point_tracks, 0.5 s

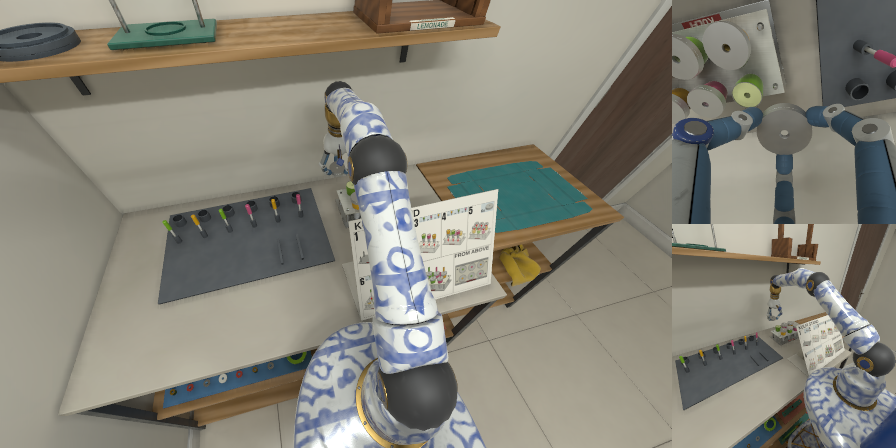R 5 -188 894, -1 51 86, -90 -39 22, 47, tips 0 -31 146, 28 16 146, -28 17 146. Base. Head -14 50. Camera 764, 0 -64 -77
0: (337.2, 137.7, 0.791)
1: (345.7, 169.7, 0.887)
2: (327.4, 162.7, 0.902)
3: (0.000, -0.031, 0.146)
4: (0.028, 0.016, 0.146)
5: (-0.028, 0.017, 0.146)
base: (0.000, 0.000, 0.000)
head: (-0.237, 0.877)

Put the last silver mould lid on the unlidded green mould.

0: (337.2, 137.7, 0.791)
1: (343.6, 168.9, 0.888)
2: (329.3, 163.5, 0.900)
3: (0.000, -0.022, 0.143)
4: (0.017, 0.010, 0.142)
5: (-0.016, 0.010, 0.143)
base: (-0.001, -0.057, 0.000)
